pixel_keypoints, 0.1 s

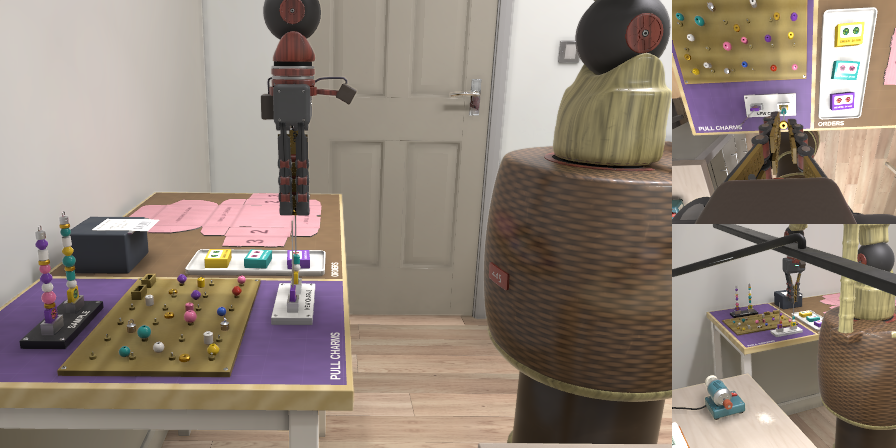R -64 -35 913, 0 96 27, 0 -27 96, 12. Base. Camera 368, 1 -96 -27

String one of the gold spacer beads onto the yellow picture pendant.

R458378508459495510459488505 B500500500
